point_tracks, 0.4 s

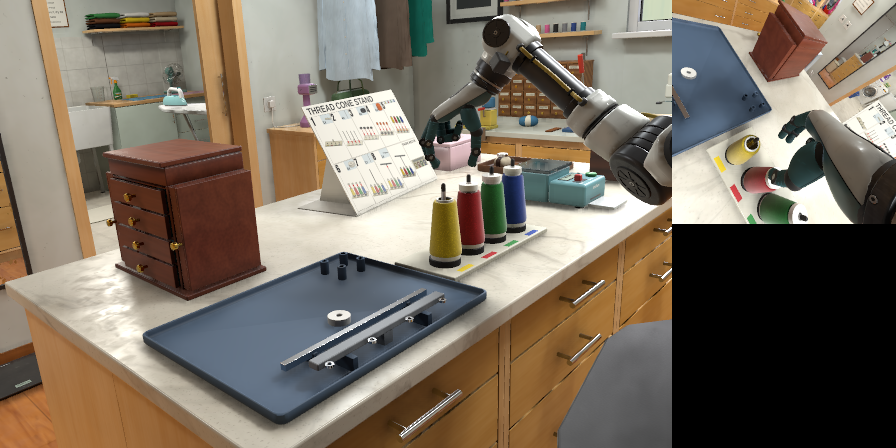R 212 -116 1084, 8 95 29, -95 -1 31, 49, tips 15 15 125, 24 79 126, 7 79 125, -10 40 66, -22 39 60. Base. Camera 416, -7 -95 -29
0: (450.8, 91.1, 1.049)
1: (472.1, 158.3, 1.073)
2: (433.3, 159.1, 1.095)
3: (0.015, 0.015, 0.125)
4: (0.024, 0.079, 0.126)
5: (0.007, 0.079, 0.125)
6: (-0.010, 0.040, 0.066)
7: (-0.022, 0.039, 0.060)
base: (0.000, 0.000, 0.000)

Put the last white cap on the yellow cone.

0: (450.7, 90.2, 1.046)
1: (472.0, 157.6, 1.070)
2: (433.2, 158.4, 1.092)
3: (0.015, 0.014, 0.125)
4: (0.024, 0.078, 0.126)
7: (-0.021, 0.039, 0.060)
base: (0.010, 0.063, 0.004)
